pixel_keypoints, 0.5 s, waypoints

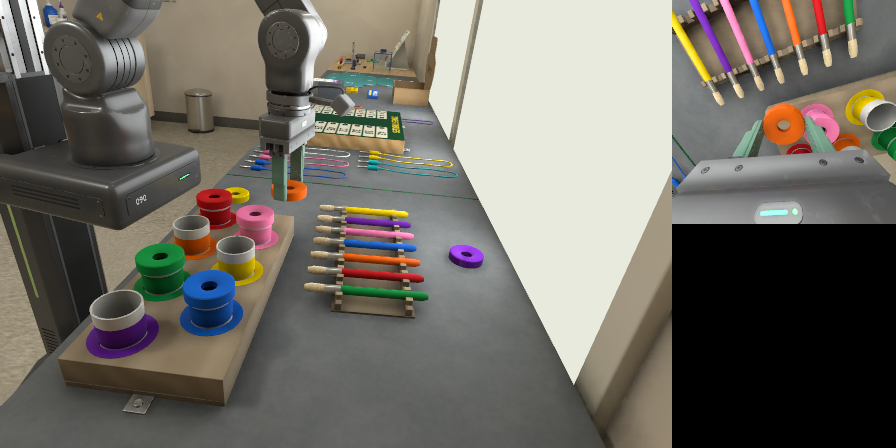R -79 -64 696, -6 88 46, -29 43 -86, 58. Camera 382, 7 -89 -46

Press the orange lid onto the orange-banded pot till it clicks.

R375328388392438392368460401
